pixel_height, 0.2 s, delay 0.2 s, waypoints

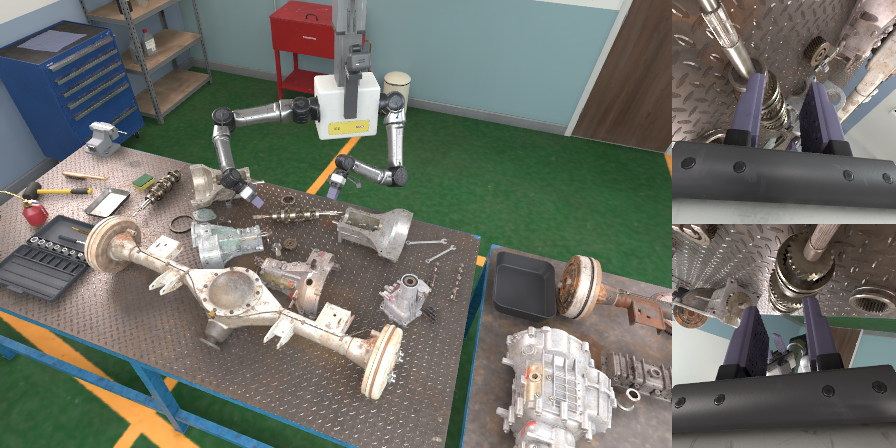R -348 1343 1487, 66 74 -12, -36 45 82, 32. L -7 1341 1535, -35 70 -63, -20 -71 -68, 32. Base. Camera 1473, 1 70 71, 100 -1 0

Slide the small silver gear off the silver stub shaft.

R260203146487475520512 L331192173491528491530 B500501500
